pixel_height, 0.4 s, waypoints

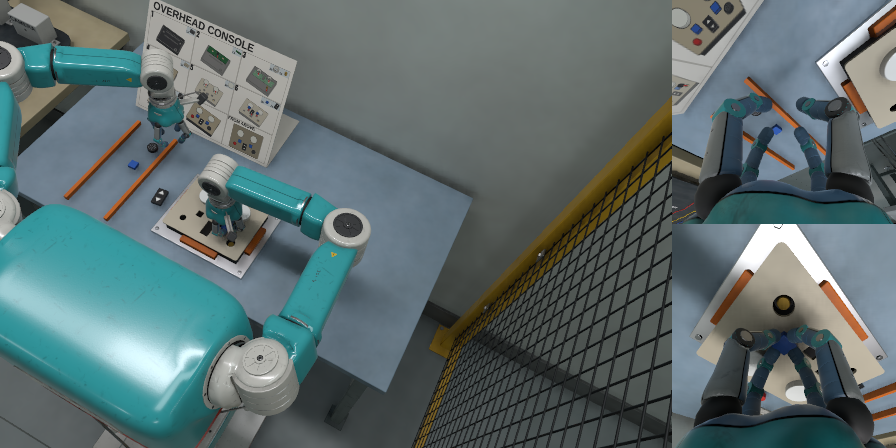R -135 1119 618, 0 100 1, -89 0 46, 16, tips 0 -14 122, 14 0 123, 0 15 123, -15 0 122. L -289 1058 833, -2 100 0, 92 1 -40, 40, tips 0 27 123, 26 0 123, 0 -27 123, -26 0 123. Base. Camera 1166, 10 86 49, 99 -12 0

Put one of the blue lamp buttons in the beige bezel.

R226225047499500501508t500496500i504500500m500504500r496500500 L170134108500501500500t500500500i500500500m500500500r500500500 B500500500
